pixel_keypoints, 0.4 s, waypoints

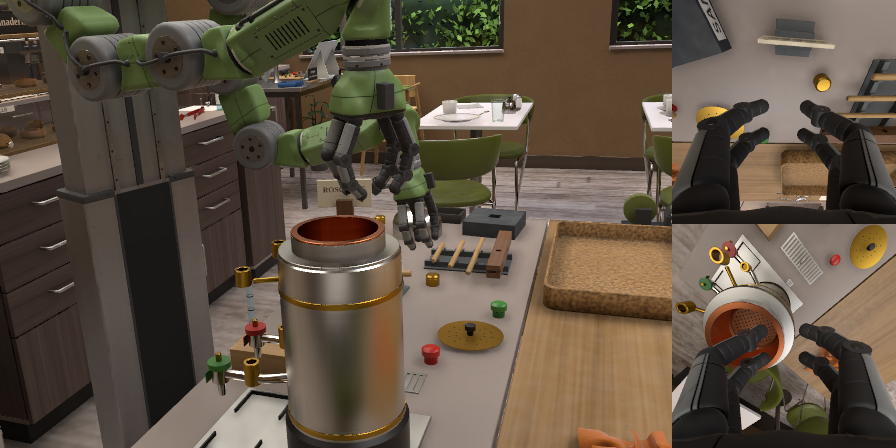R 46 -52 898, 5 95 31, 89 -18 42, 34, tips 19 -25 147, 18 25 146, -18 25 146, -18 -25 146. L 181 30 1426, 24 95 22, 36 -29 89, 33, tips 18 25 147, 18 -25 147, -18 -25 146, -18 25 147. Base. Camera 1331, -5 -95 -29

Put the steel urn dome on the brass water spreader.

R534300506518442504555432506t500500500i500500500m500500500r500500500 L575438503591514505583527501i500500500m500500500r500500500 B495590569
